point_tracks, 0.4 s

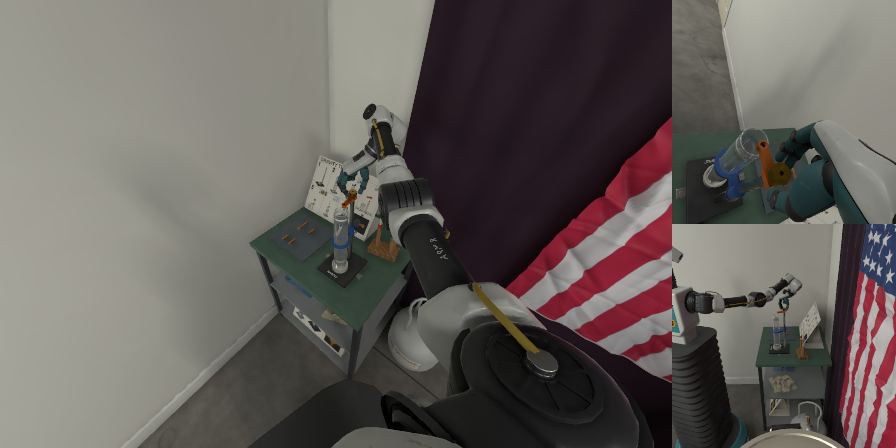R 59 -111 764, 0 74 67, -99 10 -11, 31, tips 15 24 124, 24 70 125, 6 69 125, -10 41 66, -21 39 59. Base. Head -33 42. Camera 799, 0 -74 -67
0: (354.5, 157.3, 0.684)
1: (359.7, 189.8, 0.767)
2: (345.0, 191.0, 0.762)
3: (0.015, 0.024, 0.124)
4: (0.024, 0.070, 0.125)
5: (0.006, 0.069, 0.125)
6: (-0.010, 0.041, 0.066)
7: (-0.021, 0.039, 0.059)
base: (0.000, 0.000, 0.000)
head: (-0.582, 0.733)

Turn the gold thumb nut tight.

0: (353.9, 157.4, 0.684)
1: (358.1, 190.4, 0.764)
2: (346.1, 190.3, 0.765)
3: (0.015, 0.026, 0.124)
4: (0.024, 0.063, 0.125)
5: (0.007, 0.063, 0.125)
